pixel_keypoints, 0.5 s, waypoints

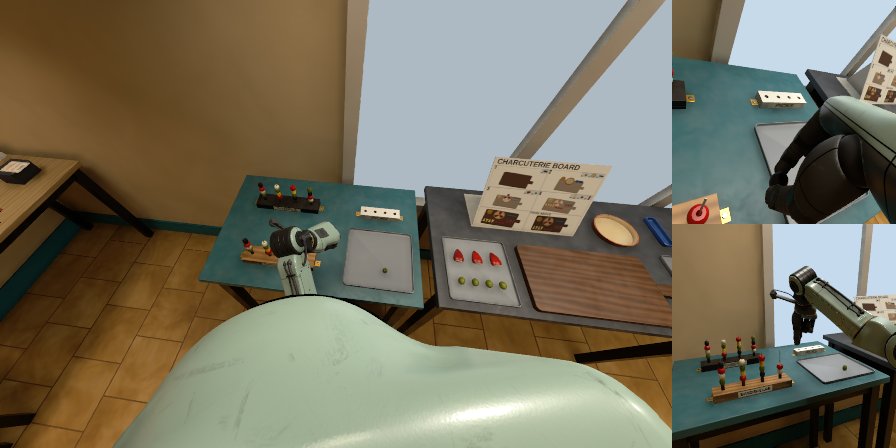R -52 73 843, -8 47 88, 78 -53 35, 5, tips 20 38 149, 22 71 150, 8 54 76, -14 51 67. Base. Camera 927, 0 -56 -83

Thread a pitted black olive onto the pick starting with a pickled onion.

R467501521466525520469521516t501512497i502488496m500500500r500500500 B500500500
